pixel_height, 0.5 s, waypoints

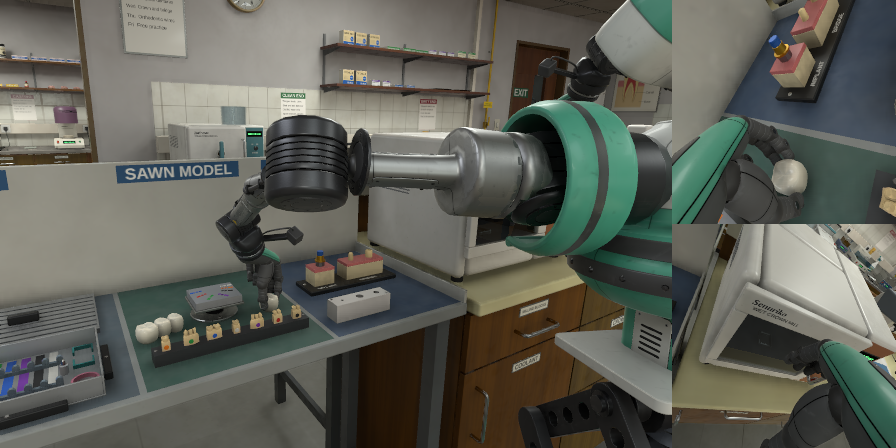R 456 78 933, 0 100 0, -14 0 99, 96, tips 15 -12 123, 21 106 124, 4 106 125, -13 107 122, -28 104 102. L -138 386 863, 2 100 0, -18 0 -98, 36, tips 15 -21 124, 24 -70 126, 6 -72 125, -10 -40 66, -21 -39 60. Base. Camera 411, 0 24 97, 100 -2 0

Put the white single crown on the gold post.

R547156332 L268294033500500501481t502471492i498515496m500513496r500500497l501500497 B500500500
